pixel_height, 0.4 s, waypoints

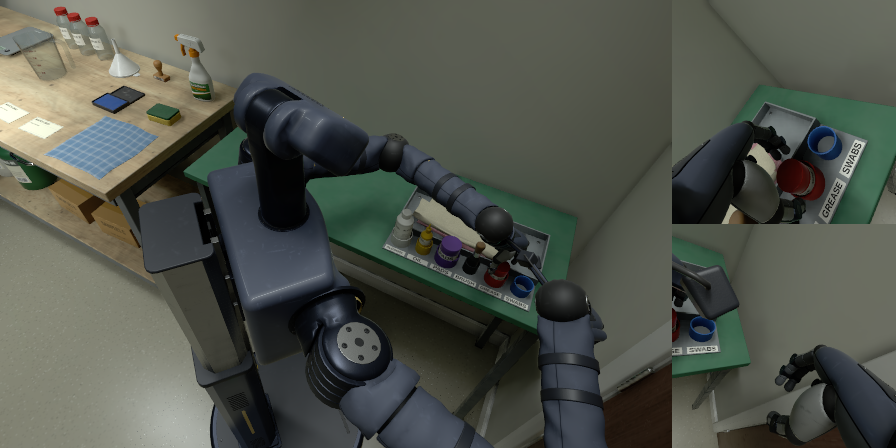R 457 719 351, 0 100 0, 96 0 28, 32, tips 15 23 124, 24 70 125, 7 71 125, -10 40 66, -22 39 60. L 441 796 574, 0 100 0, -85 0 -52, 56, tips 15 -11 124, 24 -82 125, 7 -82 125, -10 -40 66, -21 -40 59. Base. Camera 867, 3 75 66, 100 -3 0

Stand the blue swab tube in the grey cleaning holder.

R554333148500500500501t499501500i500500500m500500500r500500500l500500500 L494236136500501500498t500499500i500501500m500501500r499500500l501501501 B500500500
